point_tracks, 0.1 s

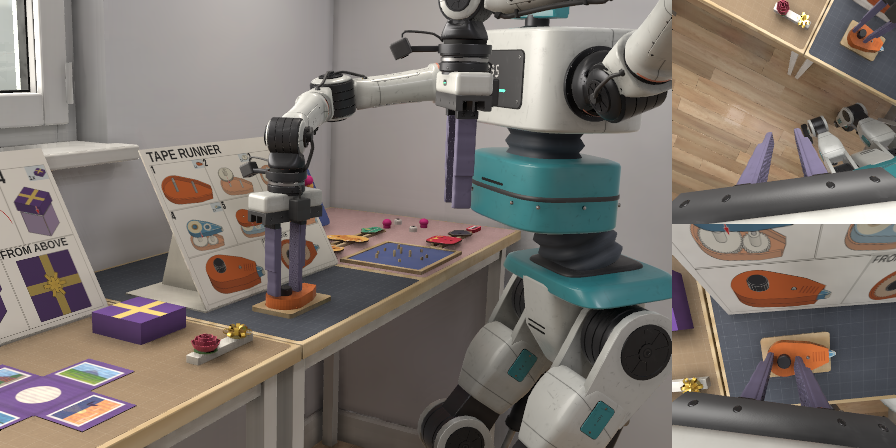R -88 107 1412, -3 98 20, 70 -12 70, 38. L 164 -37 1110, -2 98 20, -8 -20 98, 38. Base. Camera 423, 2 -98 -19
0: (284.8, 216.9, 1.389)
1: (271.2, 288.2, 1.392)
2: (296.3, 282.3, 1.433)
10: (460.9, 106.1, 1.086)
11: (451.8, 192.0, 1.138)
12: (461.2, 199.0, 1.081)
base: (0.000, 0.000, 0.000)

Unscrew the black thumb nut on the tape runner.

0: (284.8, 216.7, 1.390)
1: (276.9, 286.7, 1.401)
2: (290.7, 283.5, 1.424)
